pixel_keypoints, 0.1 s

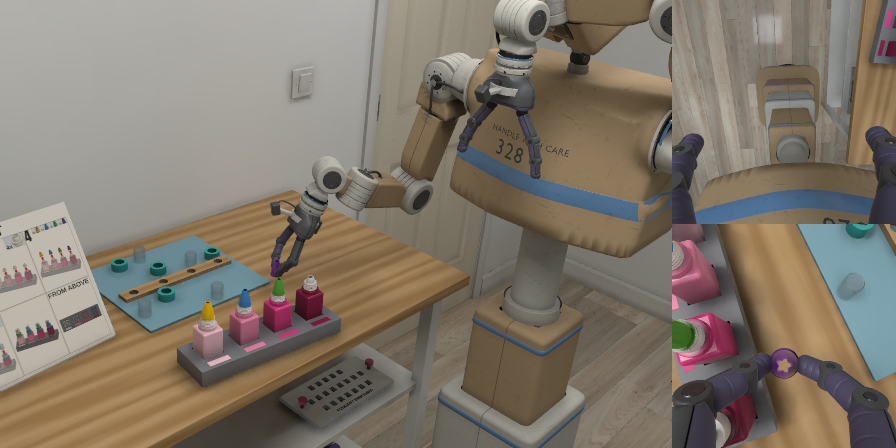R -127 93 1719, -48 84 25, -33 -44 84, 17, tips 0 -17 146, 0 17 146. L 278 -115 1342, -7 90 44, -71 -35 61, 126, tips 0 75 146, 0 -74 147. Base. Camera 973, 7 -90 -44

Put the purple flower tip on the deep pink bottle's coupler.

R481489483459566482454559474t500508497i500487495 L671298500626381500697419500 B500500500
